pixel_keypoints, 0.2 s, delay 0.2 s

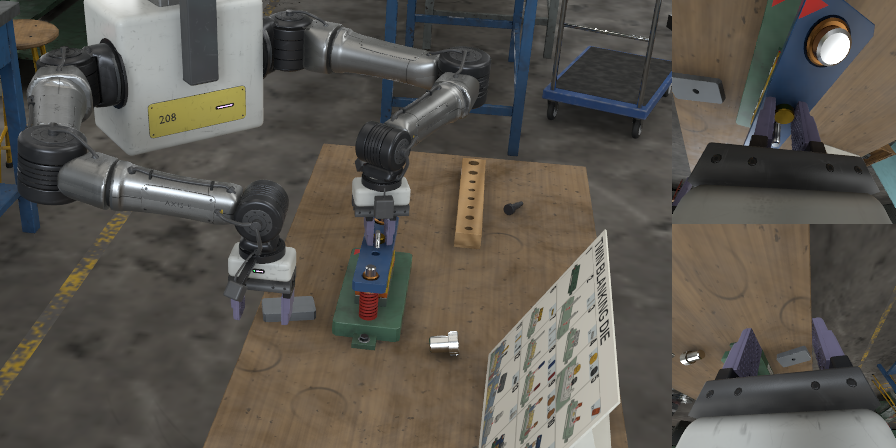R -113 132 1553, -3 87 48, -99 -9 12, 64. L 76 19 1785, -3 88 48, 99 -3 10, 23. Base. Camera 1003, 3 -87 -49

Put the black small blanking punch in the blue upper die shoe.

R426526500453630500400622500 L545422499557512500525513499 B500500500
